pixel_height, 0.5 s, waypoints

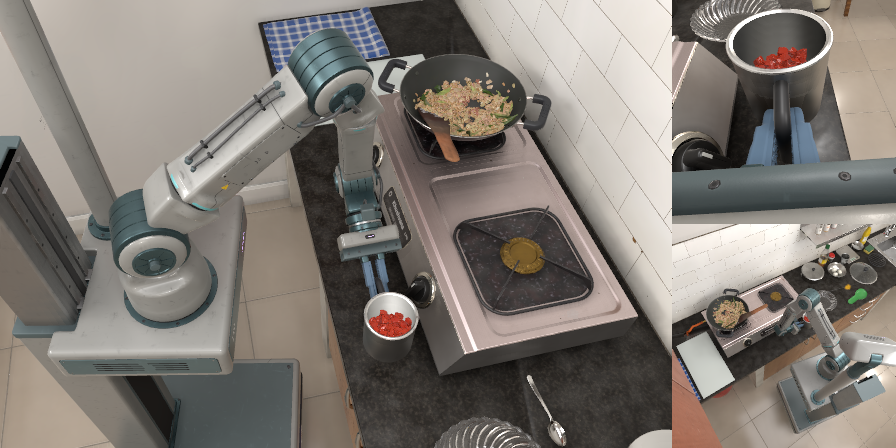R 76 992 605, 20 49 -85, -97 -2 -23, 11. Base. Camera 1100, 0 79 61, 100 1 0

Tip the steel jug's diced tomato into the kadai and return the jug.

R397241199482452507489 B500500500
